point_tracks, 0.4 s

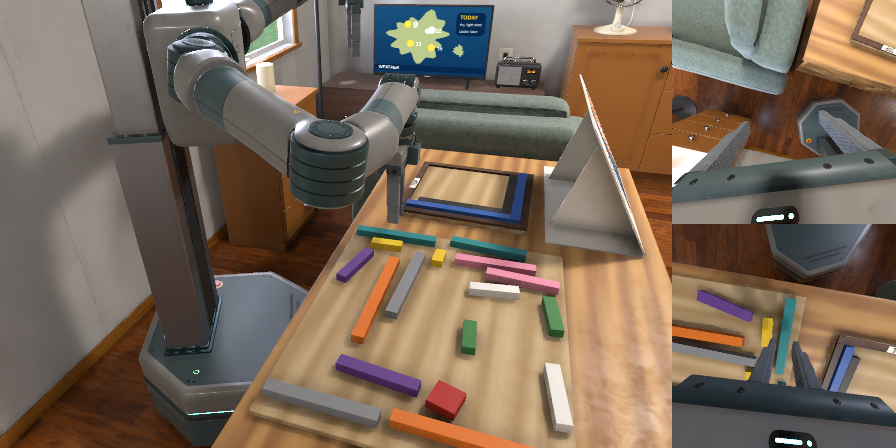R 128 -24 1050, 4 86 51, 32 -49 81, 29. L 55 -544 1503, 3 86 51, 7 51 -86, 128. Base. Camera 595, -3 -86 -51
0: (395.7, 160.5, 0.988)
1: (391.6, 217.6, 1.030)
2: (396.8, 206.7, 1.069)
10: (352.2, 4.2, 1.442)
11: (355.3, 51.5, 1.439)
12: (350.3, 42.0, 1.566)
base: (0.000, 0.000, 0.000)

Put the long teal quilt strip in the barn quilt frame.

0: (395.9, 176.7, 1.008)
1: (391.3, 232.0, 1.050)
2: (396.6, 220.9, 1.090)
10: (352.2, 4.2, 1.442)
11: (355.3, 51.6, 1.440)
12: (350.3, 42.0, 1.567)
